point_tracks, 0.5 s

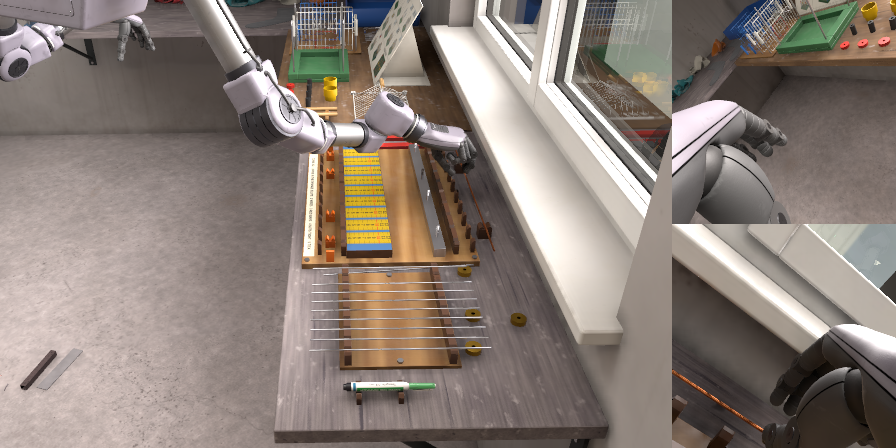R 278 -127 1447, 37 78 50, 93 -32 -19, 16, tips 15 31 124, 22 62 125, 5 62 126, -11 40 66, -27 37 60. L -583 -501 1843, 1 85 53, -49 47 -73, 96, tips 15 12 123, 26 -105 124, 5 -106 125, -16 -106 122, -40 -102 103. Base. Camera 743, -1 -85 -53
0: (441.7, 121.9, 1.388)
1: (449.4, 169.9, 1.451)
2: (464.6, 164.6, 1.444)
3: (0.015, 0.031, 0.124)
4: (0.022, 0.062, 0.125)
5: (0.005, 0.062, 0.126)
6: (-0.011, 0.040, 0.066)
7: (-0.027, 0.037, 0.060)
10: (126.7, 8.2, 1.779)
11: (119.7, 56.2, 1.800)
12: (148.5, 45.3, 1.885)
13: (0.015, 0.012, 0.123)
14: (0.026, -0.105, 0.124)
15: (0.005, -0.106, 0.125)
16: (-0.016, -0.106, 0.122)
17: (-0.040, -0.102, 0.103)
base: (0.000, 0.000, 0.000)

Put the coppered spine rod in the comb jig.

0: (452.4, 138.0, 1.410)
1: (459.4, 184.7, 1.473)
2: (474.7, 179.4, 1.465)
4: (0.022, 0.063, 0.126)
5: (0.005, 0.062, 0.125)
